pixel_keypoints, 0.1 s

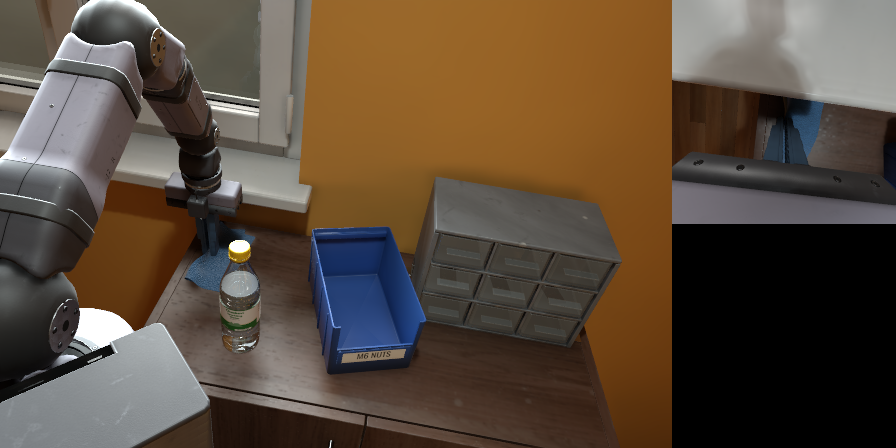R -251 47 1053, -9 71 69, 98 17 -5, 5. Camera 738, 10 -78 -62

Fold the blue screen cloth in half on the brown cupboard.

R369467500362530501387537500
